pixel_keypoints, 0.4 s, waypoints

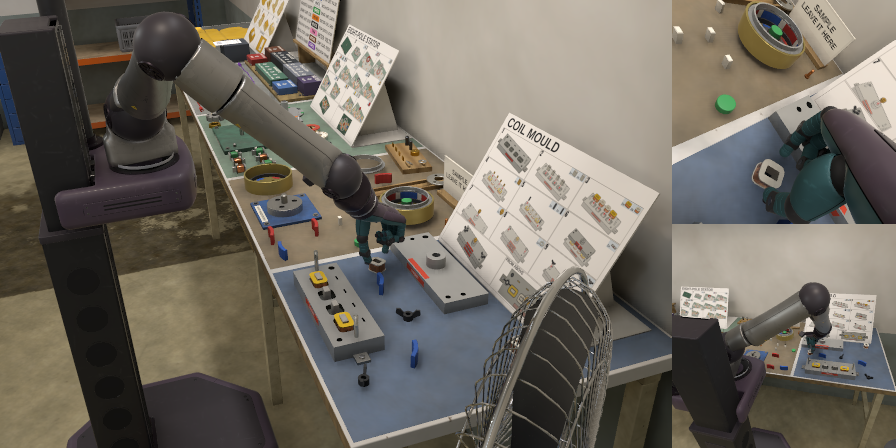R 81 56 1329, 4 89 46, 68 -36 64, 23, tips 15 21 124, 15 73 125, 6 44 74, -10 40 66, -21 39 60. Base. Camera 706, -4 -89 -46

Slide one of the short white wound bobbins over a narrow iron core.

R539471506532559504547545507t500499500i500500500m500499500r500500500l500500500 B500500500
